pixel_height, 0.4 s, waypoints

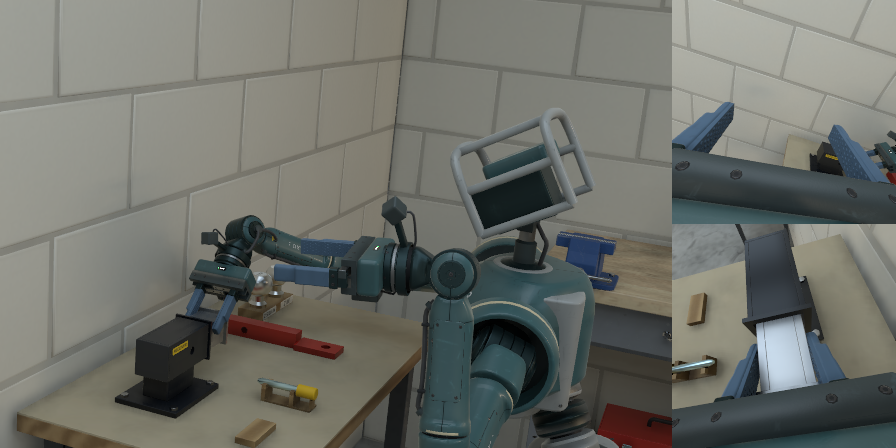R -187 633 1726, -27 66 -70, -93 1 36, 50. L -18 364 1268, -97 7 25, 25 -5 97, 110. Base. Camera 733, 2 24 97, 100 -9 0

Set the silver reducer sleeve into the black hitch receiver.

R198323102499500500488 L297258369 B500500500
